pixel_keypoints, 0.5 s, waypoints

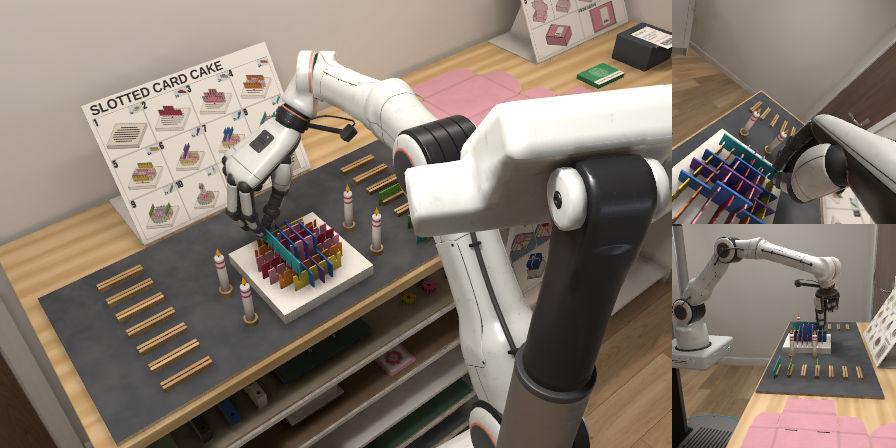R -139 0 1230, -5 79 61, -79 34 -51, 0, tips 21 58 176, 33 75 177, 8 75 178, -14 60 80, -31 59 72. Base. Camera 914, -4 -75 -66

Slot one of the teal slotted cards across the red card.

R425429510431506509422511509t503529488i498488495m500486492r500500500l501500500 B500500500
